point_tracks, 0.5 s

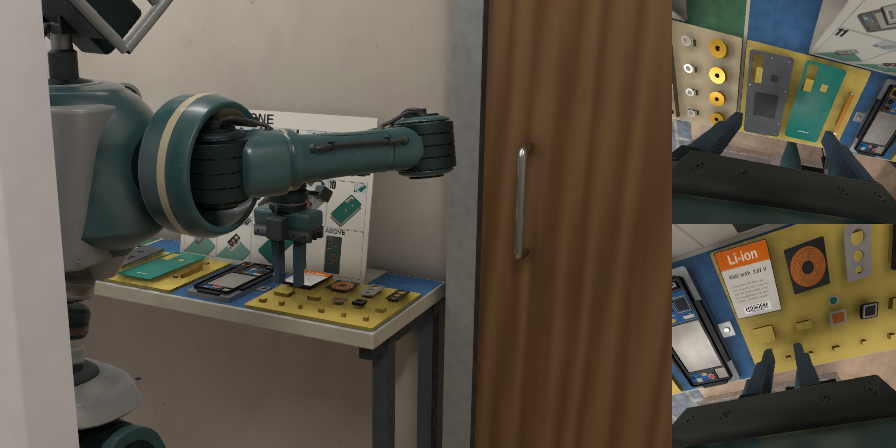R -80 91 1574, 0 97 25, 86 13 -49, 28. L -390 -26 1758, 1 97 25, 87 12 -47, 110. Base. Camera 527, -1 -97 -25
0: (287.1, 208.1, 1.543)
1: (276.6, 274.3, 1.585)
2: (300.0, 278.6, 1.562)
10: (126.3, 146.9, 1.727)
11: (157.1, 213.0, 1.727)
12: (104.7, 205.5, 1.788)
base: (0.000, 0.000, 0.000)

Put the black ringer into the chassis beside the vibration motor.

0: (343.0, 213.9, 1.514)
1: (331.2, 281.4, 1.556)
2: (355.8, 285.8, 1.532)
10: (126.4, 146.7, 1.727)
11: (157.2, 212.8, 1.727)
12: (104.8, 205.3, 1.788)
